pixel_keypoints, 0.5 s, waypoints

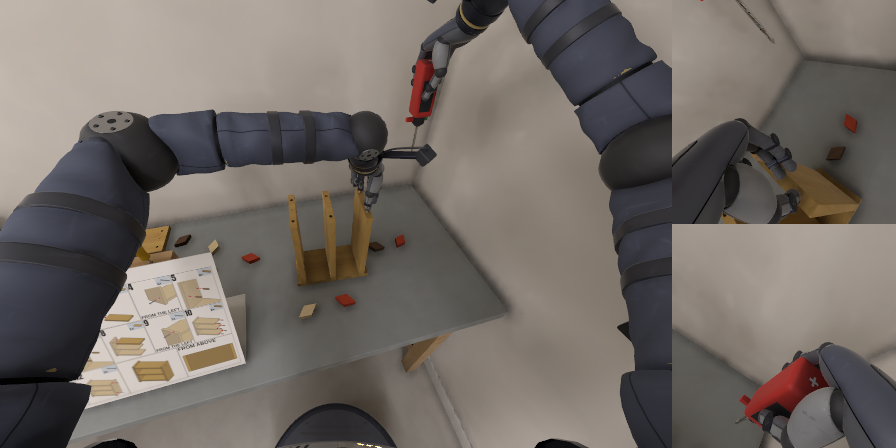R 198 -291 527, 0 68 73, -25 -71 66, 34, tips 25 29 122, 23 79 125, 4 78 125, -12 65 120, -27 73 109. L 82 -54 582, -2 76 65, -26 63 -74, 16, tips 14 -31 124, 24 -62 125, 6 -62 125, -10 -41 66, -21 -39 60. Base. Head 0 47. Camera 671, 0 -68 -73

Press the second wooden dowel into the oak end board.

R606196513593306521584297501t501546472i498464489m501488497r500500500l500500500 L537413544529482545532472534t505497502i500500500m500500500r500500500l500500500 B500500501
